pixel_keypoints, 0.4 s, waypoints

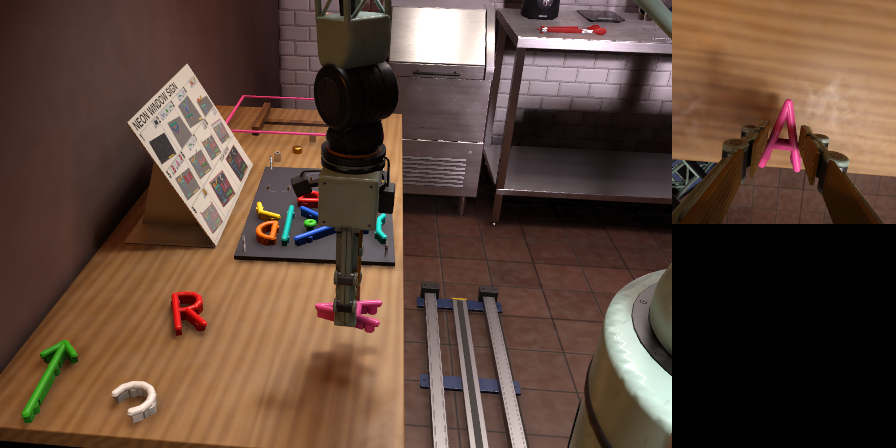R 18 122 1027, -2 87 49, 13 -48 87, 45. Base. Camera 694, 2 -88 -48

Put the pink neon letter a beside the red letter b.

R502435635499538633503515620 B500500500
